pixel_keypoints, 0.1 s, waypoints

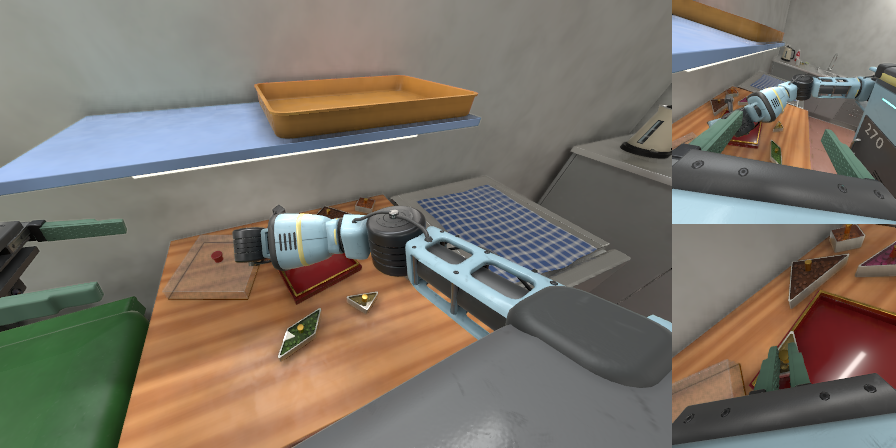R -151 49 694, 17 2 99, 97 16 -17, 13. L -278 37 264, 87 -11 47, 45 54 -71, 110. Base. Camera 543, 0 -76 -65

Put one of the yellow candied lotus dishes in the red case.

R433526502448521500454523504 L115580503247609503280500503 B499500500
